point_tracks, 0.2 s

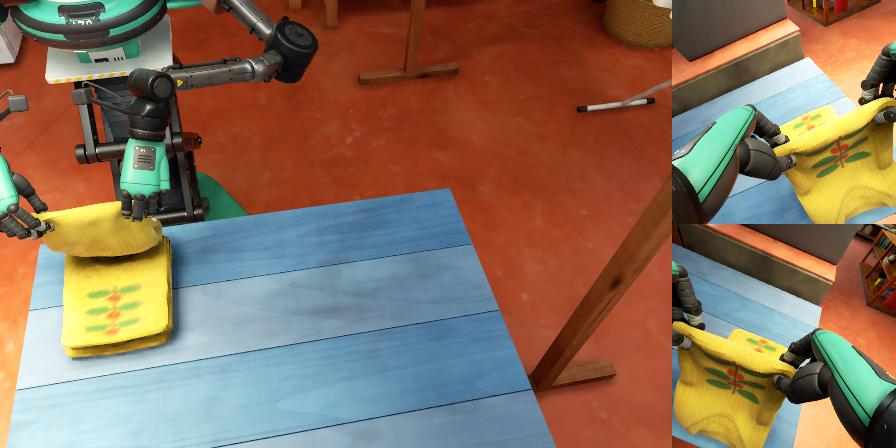R -502 -5 973, 32 51 80, 18 80 -58, 4, tips 17 40 123, 21 60 125, 4 59 125, -12 54 122, -28 55 109. L -360 -25 987, -33 60 72, -18 -80 58, 3, tips 15 -35 125, 20 -53 126, 5 -53 126, -13 -48 122, -28 -49 109. Base. Camera 988, 1 -61 -79
0: (-12.3, 180.6, 0.877)
1: (45.1, 214.5, 0.980)
2: (43.5, 225.4, 0.966)
3: (0.017, 0.040, 0.123)
4: (0.021, 0.060, 0.125)
5: (0.004, 0.059, 0.125)
6: (-0.012, 0.054, 0.122)
7: (-0.028, 0.055, 0.109)
10: (134.9, 162.0, 0.900)
11: (129.9, 203.7, 0.994)
12: (129.4, 213.7, 0.981)
13: (0.015, -0.035, 0.125)
14: (0.020, -0.053, 0.126)
15: (0.005, -0.053, 0.126)
16: (-0.013, -0.048, 0.122)
17: (-0.028, -0.049, 0.109)
base: (0.000, 0.000, 0.000)

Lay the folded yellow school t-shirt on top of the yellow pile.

0: (-11.4, 192.6, 0.874)
1: (46.0, 224.7, 0.978)
2: (44.8, 234.2, 0.967)
3: (0.018, 0.056, 0.117)
4: (0.021, 0.049, 0.122)
5: (0.004, 0.054, 0.123)
10: (136.4, 173.6, 0.898)
11: (131.2, 213.7, 0.992)
12: (130.9, 222.9, 0.981)
13: (0.017, -0.060, 0.116)
14: (0.020, -0.040, 0.121)
15: (0.005, -0.044, 0.122)
16: (-0.013, -0.047, 0.122)
